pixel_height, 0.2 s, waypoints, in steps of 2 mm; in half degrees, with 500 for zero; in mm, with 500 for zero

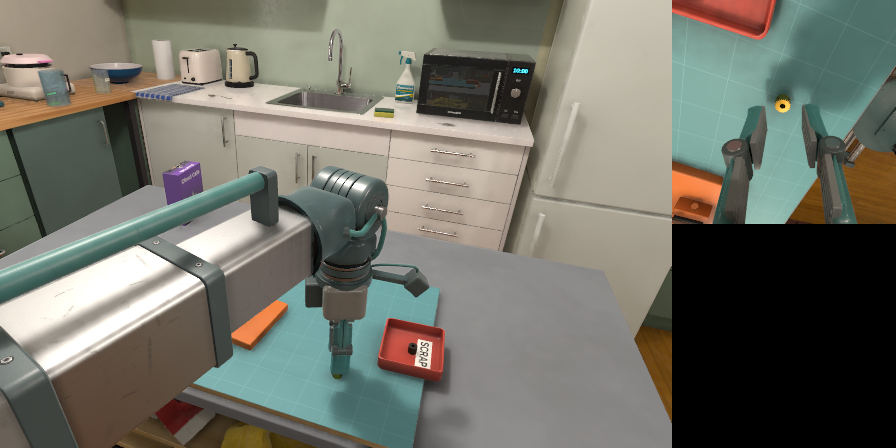R 21 421 416, 0 100 0, 8 0 -100, 29. Camera 1271, 2 47 88, 100 -4 0

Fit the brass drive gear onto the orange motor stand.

R337357420
